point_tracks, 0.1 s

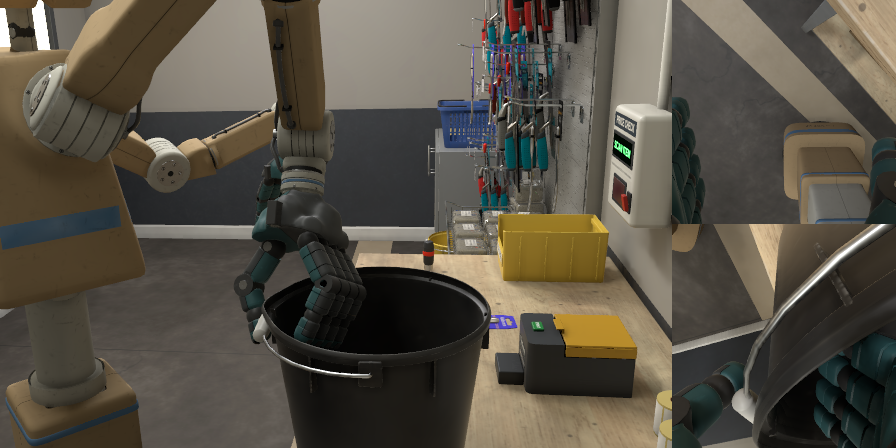R -59 135 914, -7 98 -19, 91 -2 -42, 62, tips 0 -46 180, 43 42 183, 14 42 183, -14 42 183, -43 42 183. L -107 -7 1739, 3 96 29, 61 21 -77, 156, tips 0 97 180, 43 -93 183, 14 -93 183, -14 -93 183, -43 -93 183. Camera 1514, -3 -96 -29
0: (297.5, 236.1, 0.937)
1: (263.8, 323.7, 0.931)
2: (318.1, 326.2, 0.897)
3: (0.000, -0.046, 0.180)
4: (0.043, 0.042, 0.183)
5: (0.014, 0.042, 0.183)
6: (-0.014, 0.042, 0.183)
7: (-0.043, 0.042, 0.183)
10: (290.2, 173.7, 1.705)
11: (312.8, 227.8, 1.672)
12: (273.7, 213.2, 1.807)
13: (0.000, 0.097, 0.180)
14: (0.043, -0.093, 0.183)
15: (0.014, -0.093, 0.183)
16: (-0.014, -0.093, 0.183)
17: (-0.043, -0.093, 0.183)

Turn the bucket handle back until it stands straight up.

0: (299.6, 222.6, 0.933)
1: (261.2, 309.0, 0.922)
2: (316.4, 312.7, 0.888)
10: (290.0, 173.6, 1.704)
11: (312.7, 227.6, 1.671)
12: (273.6, 213.1, 1.806)
